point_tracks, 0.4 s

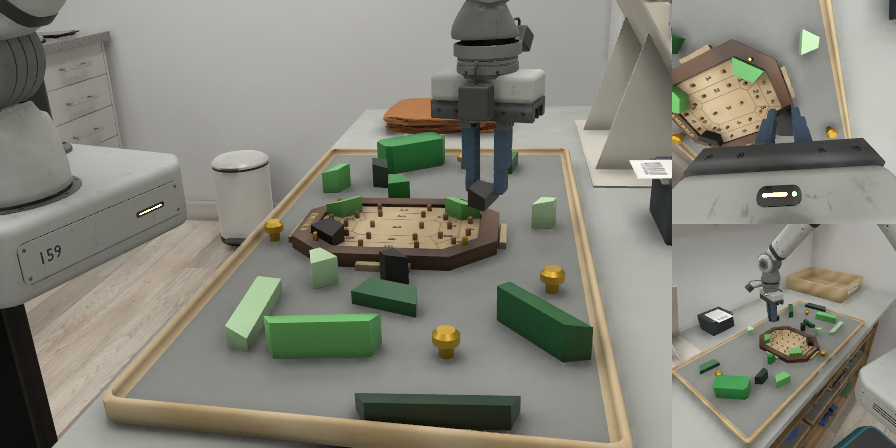R 167 -48 788, 7 93 35, 86 12 -49, 21. Camera 340, -7 -93 -35
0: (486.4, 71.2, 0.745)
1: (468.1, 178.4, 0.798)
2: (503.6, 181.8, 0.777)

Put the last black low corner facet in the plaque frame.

0: (464.2, 89.0, 0.748)
1: (458.8, 194.6, 0.798)
2: (471.1, 198.7, 0.782)
